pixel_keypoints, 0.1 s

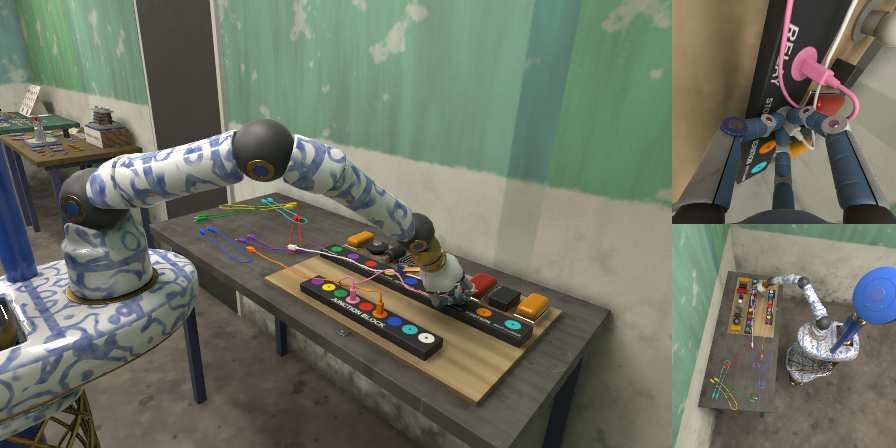R 272 164 971, 49 59 64, 67 -73 16, 6, tips 0 -8 144, 12 5 145, -12 5 145. Base. Camera 558, 1 -93 -37

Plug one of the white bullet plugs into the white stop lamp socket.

R600566501611618499623596502t500485503i506506501m494506501 B500500500
